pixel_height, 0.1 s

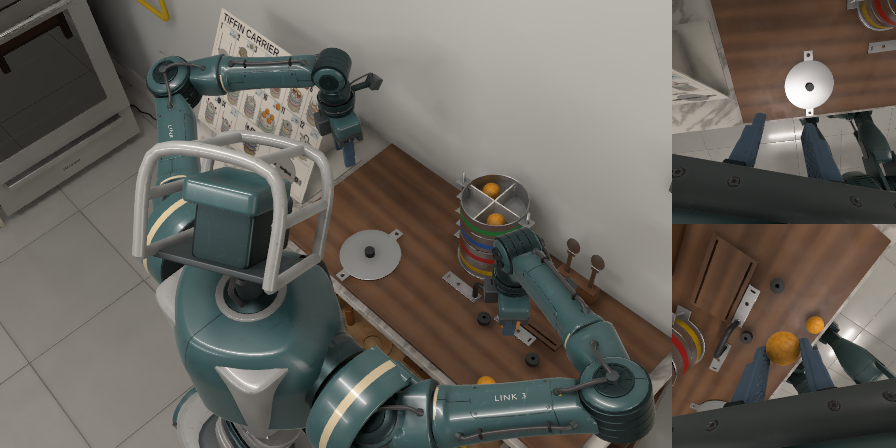R 182 1198 707, 0 100 1, -6 1 -100, 34. L -95 1105 1047, 1 100 -1, 37 -1 -93, 41. Base. Camera 1378, -8 78 62, 99 10 0

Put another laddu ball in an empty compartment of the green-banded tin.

R497288210500499500494 L344151273 B500500500
